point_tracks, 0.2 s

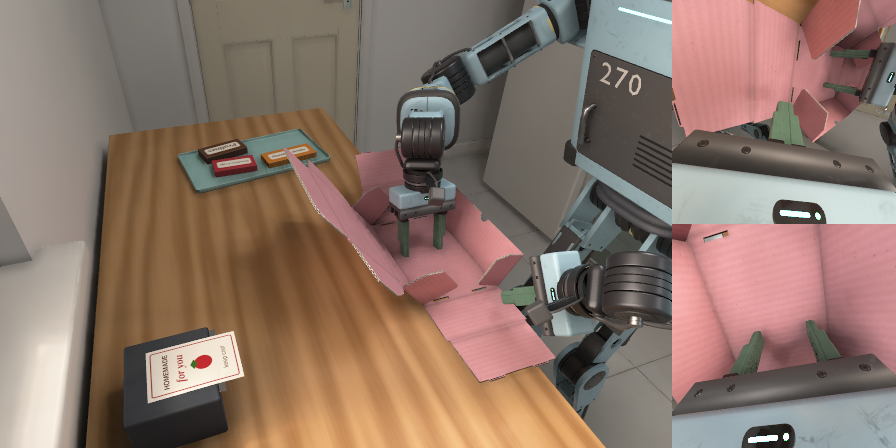R 162 41 880, 6 91 42, -94 19 -27, 60. L 276 115 731, -37 20 91, -11 -98 17, 0. Base. Camera 1434, 1 -80 -60
0: (421.4, 185.2, 0.830)
1: (438.9, 240.5, 0.891)
2: (401.3, 249.0, 0.869)
10: (573.9, 291.4, 0.622)
11: (509.2, 289.7, 0.733)
12: (511.3, 302.5, 0.729)
base: (0.000, 0.000, 0.000)

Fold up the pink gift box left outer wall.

0: (420.7, 190.3, 0.837)
1: (438.1, 244.9, 0.898)
2: (400.7, 253.4, 0.876)
10: (596.5, 283.4, 0.630)
11: (522.9, 294.6, 0.731)
12: (526.1, 307.6, 0.724)
